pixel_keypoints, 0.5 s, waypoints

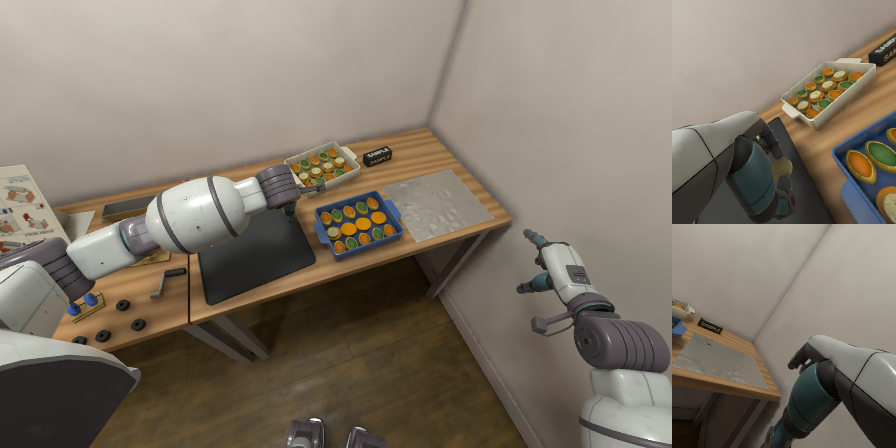R 480 93 656, 9 6 99, 14 -99 4, 86, tips 21 -14 152, 22 130 153, 9 54 93. L -150 -42 824, 0 60 80, 37 75 -55, 17, tips 24 -32 133, 26 -83 135, 9 -55 82. Base. Head 9 53. Camera 1518, 0 -60 -80

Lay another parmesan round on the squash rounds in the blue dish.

R725561501686588500690521501t500500500i500500500m500500500 L504450488504494495501487485t500498499i500504499m500500500 B500500500
